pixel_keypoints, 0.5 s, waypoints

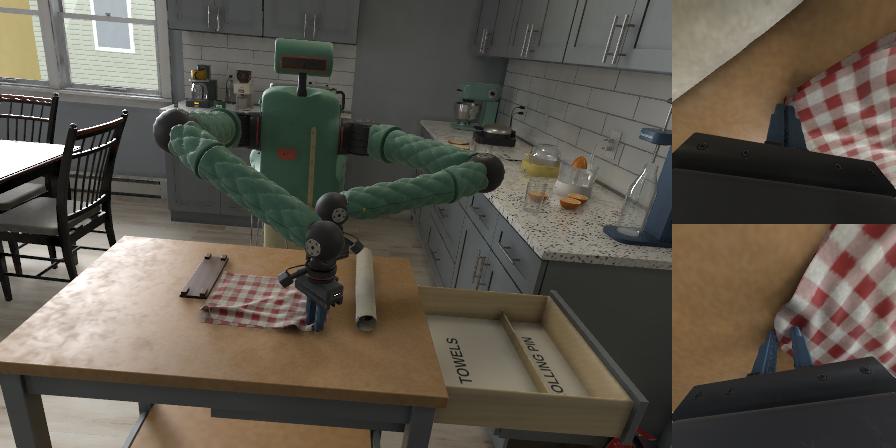R -48 226 1034, -11 91 40, -68 -36 64, 20. L -30 159 1202, -11 93 34, -73 16 -67, 3. Base. Camera 1473, 8 -92 -37

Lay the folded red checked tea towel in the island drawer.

R479564478480633496473626481 L490508496485574494489571488 B500500500
